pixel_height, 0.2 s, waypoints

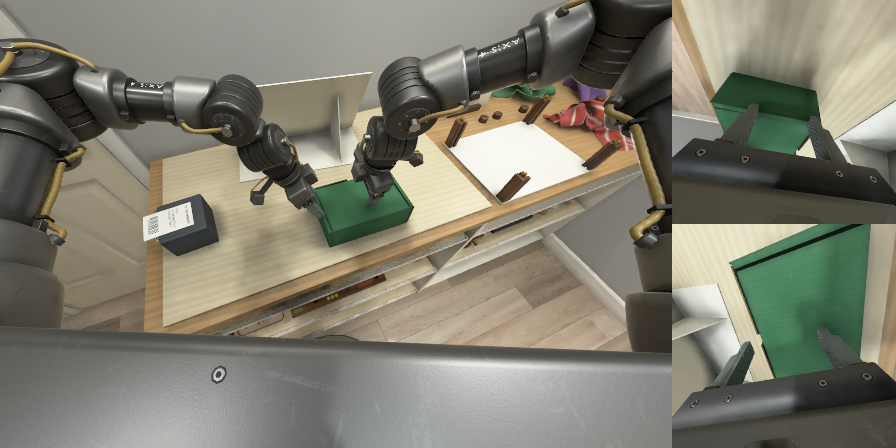R 70 463 415, -11 94 32, 32 34 -88, 89. L -55 481 376, 36 92 13, -34 0 94, 69. Base. Head 2 57. Camera 579, 0 84 54, 100 0 0

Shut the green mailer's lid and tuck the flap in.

R363187113501500500491 L314202091499500501501 B500500500
